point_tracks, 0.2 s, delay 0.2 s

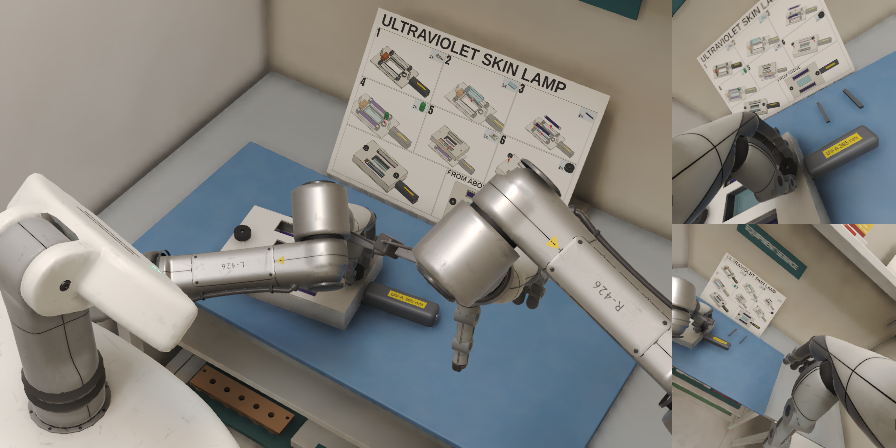R 165 110 1251, -2 72 70, 60 -55 58, 104, tips 9 -10 133, 25 112 135, 7 113 135, -11 113 131. L 29 68 1713, -1 73 68, -35 64 -69, 22, tips 15 -32 134, 26 -70 136, 7 -70 135, -11 -43 71. Base. Camera 1315, 2 -72 -70
0: (495.8, 245.9, 1.168)
1: (452.9, 355.7, 1.215)
2: (510.8, 289.3, 1.287)
3: (0.009, -0.010, 0.133)
4: (0.025, 0.112, 0.135)
5: (0.007, 0.113, 0.135)
6: (-0.011, 0.113, 0.131)
10: (356.0, 209.5, 1.631)
11: (349.2, 276.7, 1.699)
12: (358.5, 258.2, 1.728)
13: (0.015, -0.032, 0.134)
14: (0.026, -0.070, 0.136)
15: (0.007, -0.070, 0.135)
16: (-0.011, -0.043, 0.071)
base: (0.000, 0.000, 0.000)

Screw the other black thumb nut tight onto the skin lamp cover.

0: (495.4, 246.0, 1.167)
1: (452.7, 355.8, 1.215)
2: (510.6, 289.3, 1.287)
10: (357.3, 210.6, 1.631)
11: (348.6, 271.8, 1.707)
12: (359.3, 263.1, 1.721)
13: (0.016, -0.047, 0.129)
14: (0.025, -0.060, 0.133)
15: (0.007, -0.063, 0.132)
16: (-0.011, -0.043, 0.068)
